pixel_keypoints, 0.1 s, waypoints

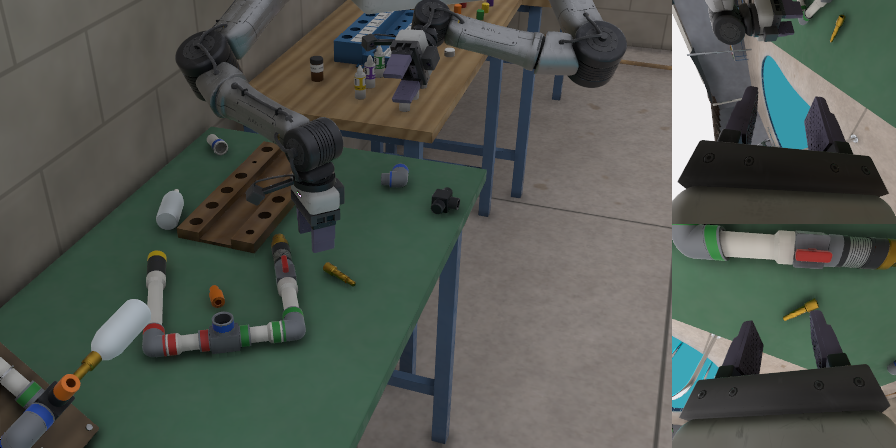R -34 17 1440, 1 84 55, -39 -50 77, 53. L 119 -262 1583, -39 78 -49, 31 61 73, 53. Base. Camera 1730, -3 -84 -53

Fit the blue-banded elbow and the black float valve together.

R467414520485514528451489516 L585225492571316500556279501 B500500500
